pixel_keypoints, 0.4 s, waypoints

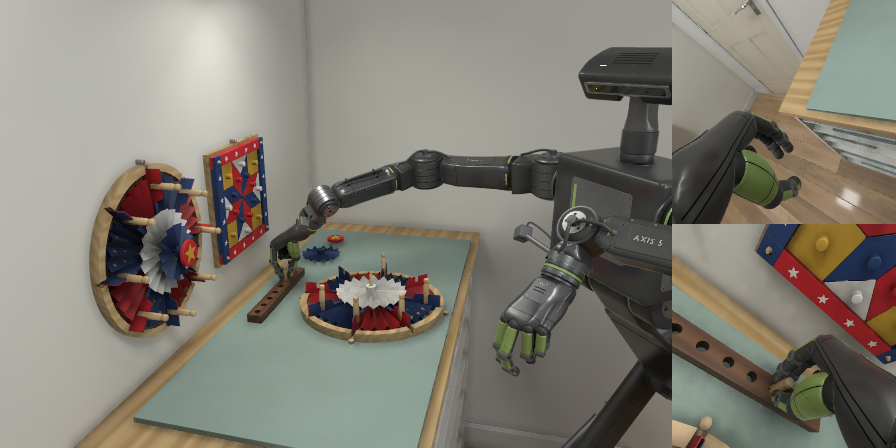R -129 127 1532, 3 95 32, -96 -7 29, 5, tips 15 38 124, 24 58 125, 7 58 125, -10 40 64, -21 39 57. L 288 213 917, 2 95 31, 84 -19 51, 30, tips 15 -24 124, 24 -69 126, 6 -69 125, -10 -40 66, -22 -39 59. Base. Camera 1511, -3 -95 -32

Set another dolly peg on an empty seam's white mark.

R447489492453556493446555491t501509497i499494498m499496498r500500496l501500497 L688597500694693501670710499t500500500m500500500r500500499l501500500 B500500500
